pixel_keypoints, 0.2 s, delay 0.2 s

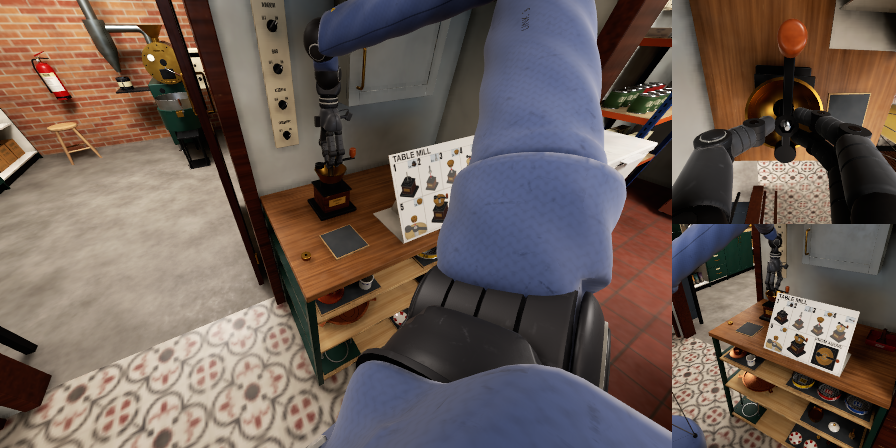R -22 -232 845, 1 79 61, 43 55 -72, 20, tips 0 -22 176, 15 21 178, -15 20 177. Base. Head -46 40. Camera 577, 0 -76 -65

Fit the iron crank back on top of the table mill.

R491355497492404495494408508t500516494i500487496m500488496 B500500500
